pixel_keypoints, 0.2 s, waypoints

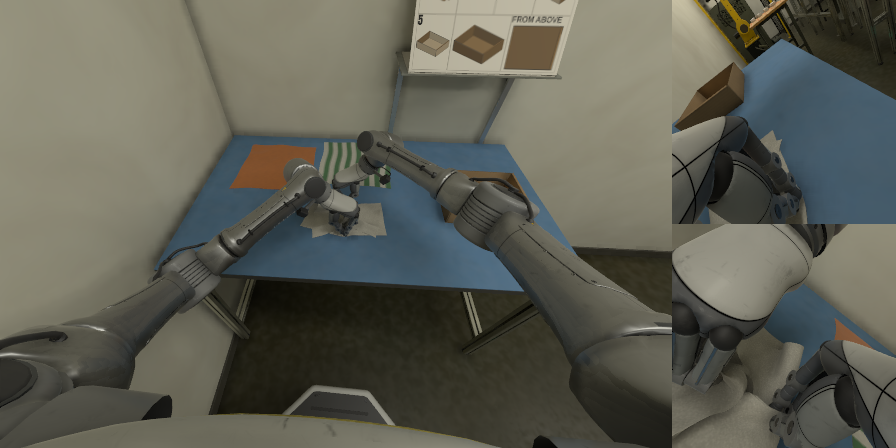R 30 -70 835, -1 65 76, -100 -3 1, 0, tips 18 47 132, 26 59 136, 6 44 131, -11 51 132. L 28 20 763, 4 64 77, -100 1 3, 0, tips 18 -43 132, 24 -51 135, 5 -46 132, -11 -53 132. Base. Head 5 50. Camera 1415, 0 -64 -77

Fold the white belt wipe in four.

R509423495511467496505467496t504532483i494477488m499497498r500500500 L508466495496507496519507494t494534503i502458503m501453505r499457500 B500500500 E501497
